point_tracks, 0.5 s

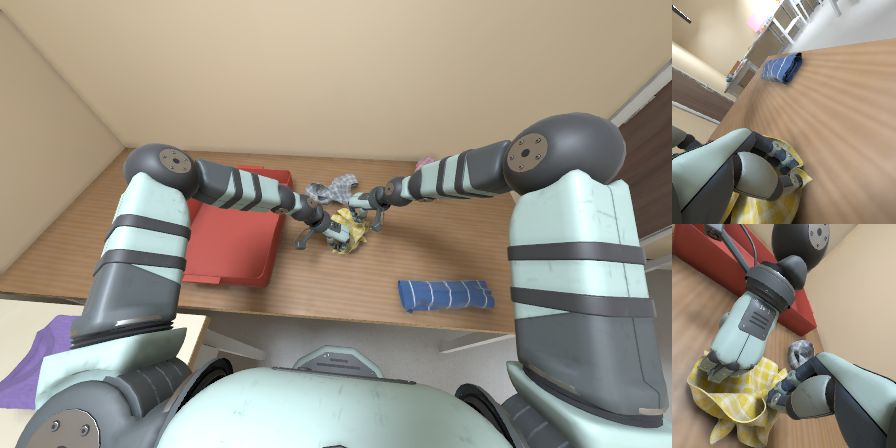R 65 -17 694, 0 57 82, -78 -52 36, 0, tips 13 33 105, 18 38 104, 7 41 107, -8 36 47. L 8 74 711, 0 56 83, -100 -6 5, 2, tips 12 -29 105, 20 -44 105, 6 -43 106, -8 -34 55. Base. Head 5 55. Camera 639, 0 -57 -82
0: (359.6, 190.8, 0.595)
1: (358.5, 219.1, 0.690)
2: (353.3, 215.8, 0.697)
3: (0.013, 0.033, 0.105)
4: (0.018, 0.038, 0.104)
5: (0.007, 0.041, 0.107)
6: (-0.008, 0.036, 0.047)
10: (337.9, 225.2, 0.612)
11: (334.1, 246.0, 0.711)
12: (341.0, 246.5, 0.710)
13: (0.012, -0.029, 0.105)
14: (0.020, -0.044, 0.105)
15: (0.006, -0.043, 0.106)
16: (-0.008, -0.034, 0.055)
base: (0.000, 0.000, 0.000)
head: (0.088, 0.961)

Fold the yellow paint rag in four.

0: (359.5, 190.8, 0.595)
1: (358.5, 219.1, 0.690)
2: (353.3, 215.8, 0.697)
3: (0.015, 0.056, 0.095)
4: (0.017, 0.031, 0.101)
5: (0.003, 0.028, 0.099)
6: (-0.008, 0.035, 0.047)
10: (338.4, 225.8, 0.614)
11: (334.8, 246.5, 0.713)
12: (341.1, 246.9, 0.712)
13: (0.014, -0.047, 0.099)
14: (0.018, -0.035, 0.102)
15: (0.004, -0.033, 0.101)
16: (-0.008, -0.034, 0.053)
